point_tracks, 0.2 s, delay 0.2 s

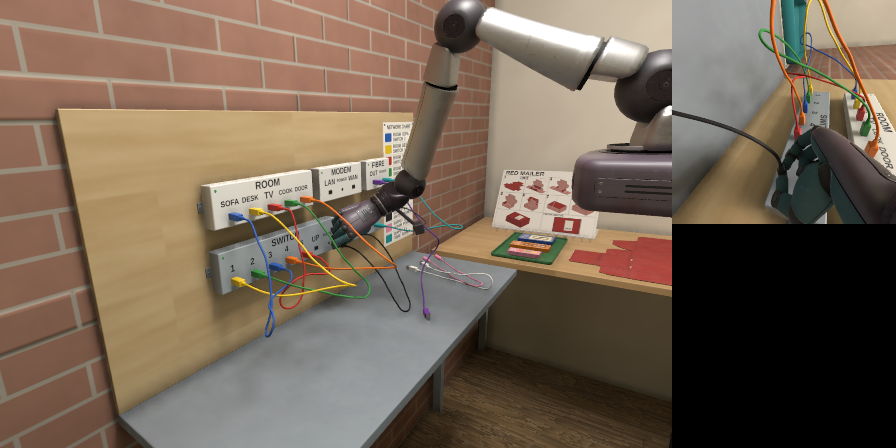R 3 54 984, -56 56 61, -61 21 -76, 2, tips 18 34 107, 18 57 109, 7 45 63, -10 43 56, -22 41 51. Base. Camera 1278, -4 -97 -24
0: (365.1, 217.4, 0.910)
1: (338.9, 243.4, 0.992)
2: (333.5, 245.6, 0.975)
3: (0.018, 0.034, 0.107)
4: (0.018, 0.057, 0.109)
5: (0.007, 0.045, 0.063)
6: (-0.010, 0.043, 0.056)
7: (-0.022, 0.041, 0.051)
base: (0.000, 0.000, 0.000)

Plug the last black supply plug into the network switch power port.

0: (362.4, 217.8, 0.921)
1: (335.5, 244.0, 0.999)
2: (330.8, 246.1, 0.983)
3: (0.018, 0.050, 0.098)
4: (0.022, 0.039, 0.097)
6: (-0.010, 0.043, 0.055)
7: (-0.021, 0.041, 0.051)
